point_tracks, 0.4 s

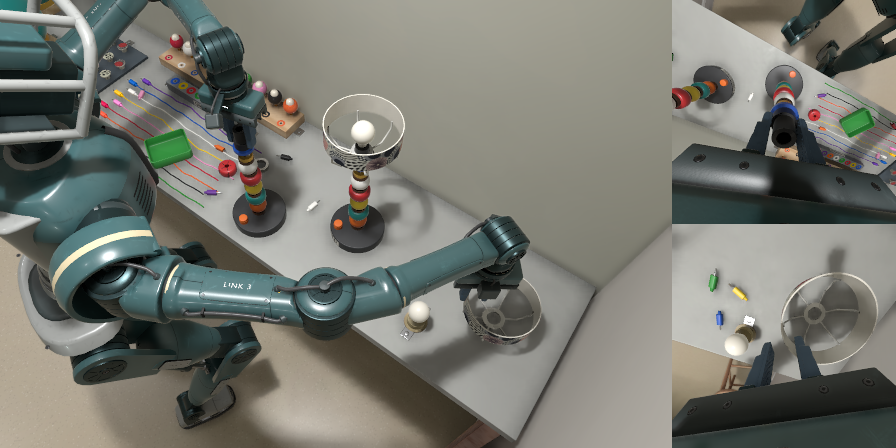R 266 135 971, 1 53 85, 100 2 -2, 30. L -185 -169 984, 1 53 85, -92 -34 22, 33. Base. Camera 1026, -1 -53 -85
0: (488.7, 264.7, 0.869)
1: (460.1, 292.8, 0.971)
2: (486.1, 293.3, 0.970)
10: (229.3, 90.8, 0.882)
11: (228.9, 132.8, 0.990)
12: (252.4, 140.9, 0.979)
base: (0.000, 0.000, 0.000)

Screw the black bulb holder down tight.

0: (488.7, 264.9, 0.869)
1: (460.0, 292.9, 0.971)
2: (486.0, 293.4, 0.970)
10: (229.1, 91.3, 0.882)
11: (238.5, 128.9, 0.995)
12: (242.8, 145.1, 0.973)
